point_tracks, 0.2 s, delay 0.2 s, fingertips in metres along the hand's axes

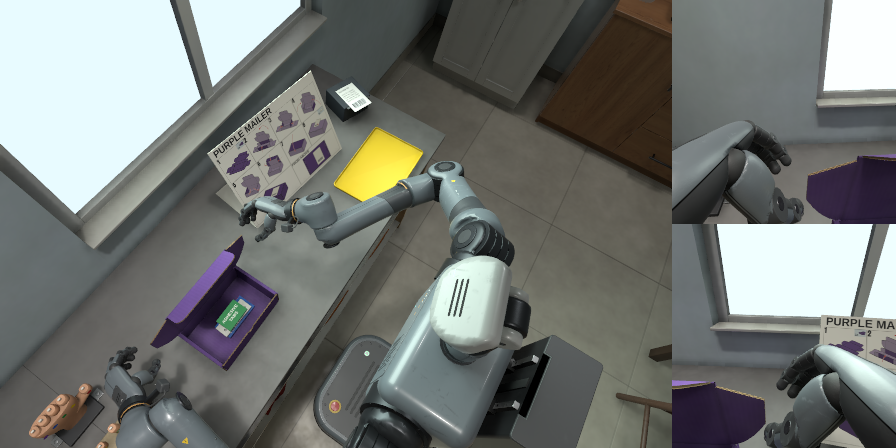R -223 13 1127, -55 63 55, -65 -74 19, 41, tips 17 18 123, 26 75 125, 6 76 125, -15 76 121. L -442 310 970, 5 -18 98, 94 35 2, 41, tips 17 -18 123, 26 -75 125, 6 -76 125, -15 -76 121. Camera 1232, 6 -44 -90
0: (272.5, 198.0, 1.061)
1: (258.3, 236.3, 1.121)
2: (244.3, 219.3, 1.133)
3 thumb: (0.017, 0.018, 0.123)
4 index: (0.026, 0.075, 0.125)
5 middle: (0.006, 0.076, 0.125)
6 ring: (-0.015, 0.076, 0.121)
10: (112.5, 388.3, 0.852)
11: (154.5, 363.2, 0.971)
12: (129.3, 354.0, 0.969)
13 thumb: (0.017, -0.018, 0.123)
14 index: (0.026, -0.075, 0.125)
15 middle: (0.006, -0.076, 0.125)
16 ring: (-0.015, -0.076, 0.121)

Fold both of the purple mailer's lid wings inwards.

0: (267.3, 205.0, 1.080)
1: (248.7, 241.7, 1.131)
2: (237.1, 227.6, 1.139)
3 thumb: (0.017, 0.026, 0.123)
4 index: (0.026, 0.068, 0.124)
5 middle: (0.006, 0.071, 0.125)
6 ring: (-0.015, 0.071, 0.121)
10: (121.5, 377.6, 0.882)
11: (160.1, 349.2, 0.997)
12: (139.0, 341.7, 0.996)
13 thumb: (0.017, -0.026, 0.123)
14 index: (0.026, -0.070, 0.124)
15 middle: (0.006, -0.071, 0.124)
16 ring: (-0.015, -0.071, 0.121)
